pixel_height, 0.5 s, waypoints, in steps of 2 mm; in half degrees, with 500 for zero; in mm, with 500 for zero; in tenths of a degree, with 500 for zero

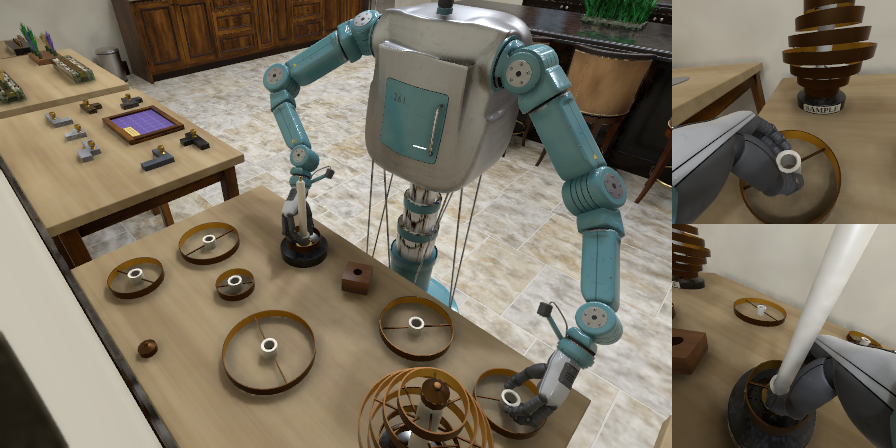R -88 717 880, 30 91 -29, -66 -2 -75, 29, tips 15 25 124, 21 68 125, 4 70 126. L 355 753 411, -55 82 16, 28 1 96, 37, tips 15 -21 125, 21 -72 125, 4 -73 125. Base. Camera 1542, 0 61 79, 100 -1 0

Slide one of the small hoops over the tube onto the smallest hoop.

R292215439500507498509t500495500i500505500m500504500 L510397394500499501479t500491498i500507499m500505499 B500500500
